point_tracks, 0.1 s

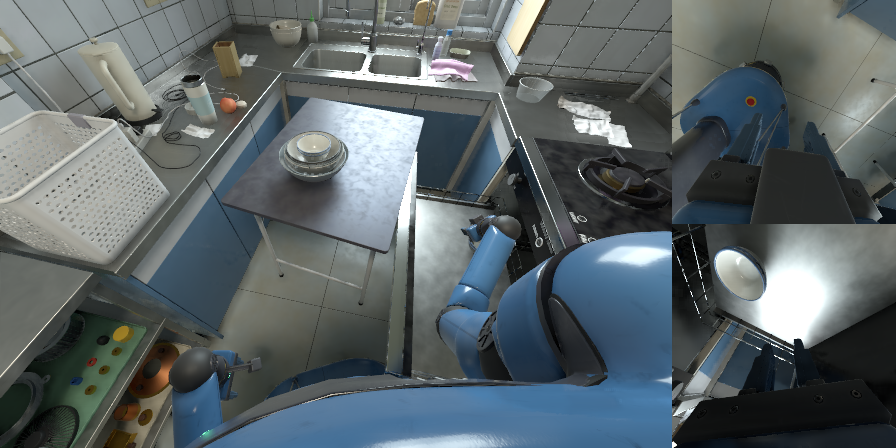R 495 17 905, 10 2 99, -86 50 8, 28. L -266 403 637, 0 59 81, 0 -81 59, 60. Base. Head -15 53. Camera 948, 0 -60 -80
0: (484.8, 227.8, 0.786)
1: (474.4, 224.4, 0.903)
2: (462.6, 230.9, 0.907)
10: (215.0, 373.2, 0.540)
11: (236.7, 359.8, 0.660)
12: (229.2, 396.1, 0.613)
base: (0.000, 0.000, 0.000)
head: (-0.261, 0.925)

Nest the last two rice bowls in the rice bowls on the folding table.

0: (495.1, 232.5, 0.798)
1: (485.0, 228.9, 0.914)
2: (472.8, 234.9, 0.920)
10: (215.0, 373.0, 0.540)
11: (236.7, 359.7, 0.660)
12: (229.3, 395.9, 0.613)
